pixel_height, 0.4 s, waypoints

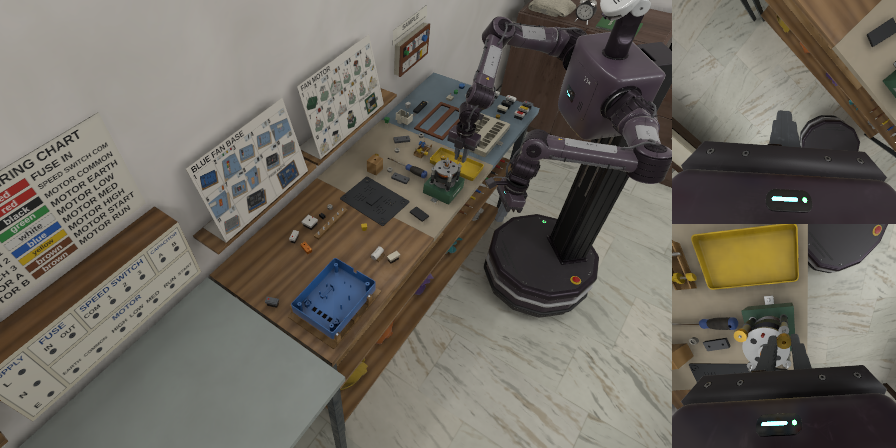R 403 1268 1411, -1 100 0, 79 1 -62, 19. L 459 1203 1041, -19 98 -9, -4 8 100, 0. Base. Camera 1440, -5 76 65, 100 6 0

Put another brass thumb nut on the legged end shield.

R459158161500500500481 L499216237 B500500500
